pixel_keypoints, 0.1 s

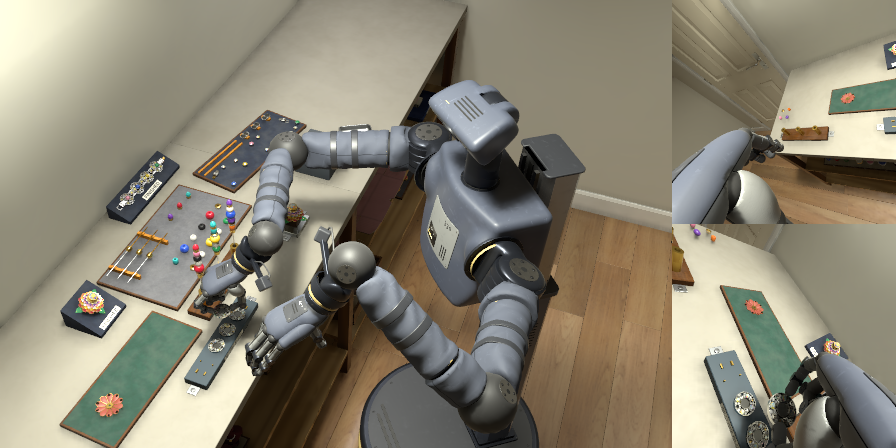R -252 193 1685, -4 73 69, -98 11 -18, 20, tips 17 22 107, 17 70 108, 6 45 63, -10 43 56, -22 41 51. L -82 213 1288, -1 72 69, 96 -19 20, 96, tips 15 12 123, 21 -106 124, 4 -106 125, -13 -107 122, -28 -104 102. Base. Camera 1420, 1 -72 -69

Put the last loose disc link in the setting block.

R373608497383661496371662497t500503498i501495498m500500500r500500500l501499501 L448618500 B500500500
